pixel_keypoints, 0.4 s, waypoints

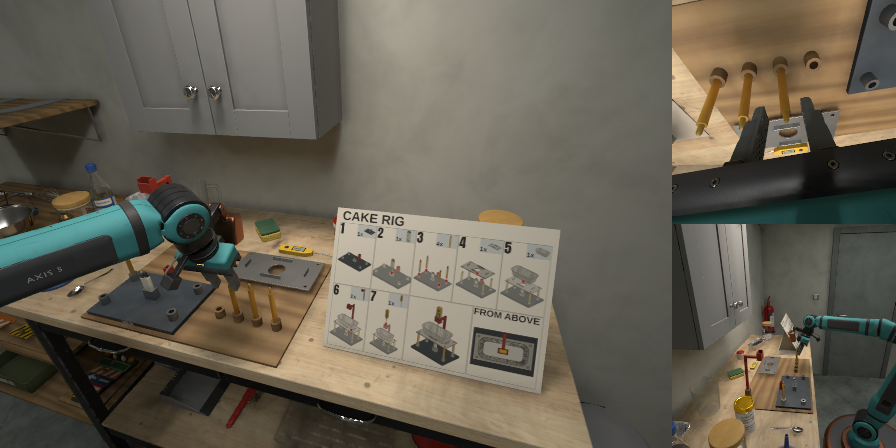R -239 128 772, 12 65 75, -97 -8 23, 36. Base. Camera 611, -5 -87 -49

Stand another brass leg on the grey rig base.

R373552537406601533384596533 B500500500
